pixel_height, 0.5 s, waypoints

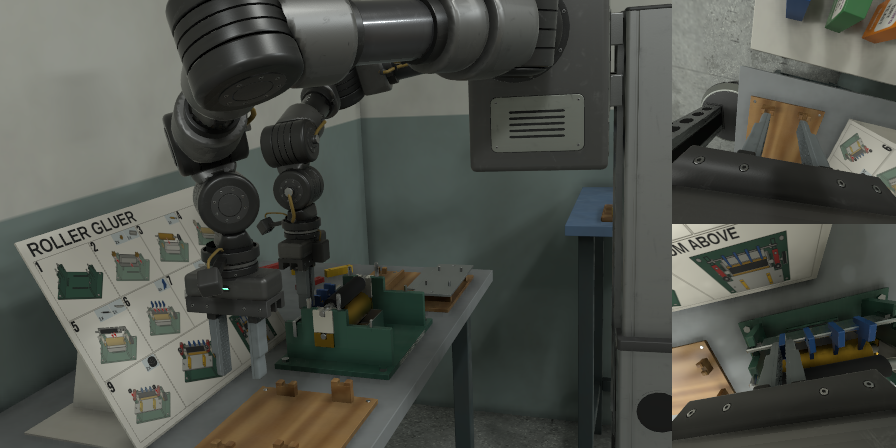R -81 428 1332, -1 100 0, 38 0 93, 7. L -141 365 893, 0 100 0, -93 0 38, 38. Base. Camera 527, -1 21 98, 100 7 0

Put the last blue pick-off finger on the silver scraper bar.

R306302096500500500493 L240364162 B500500500
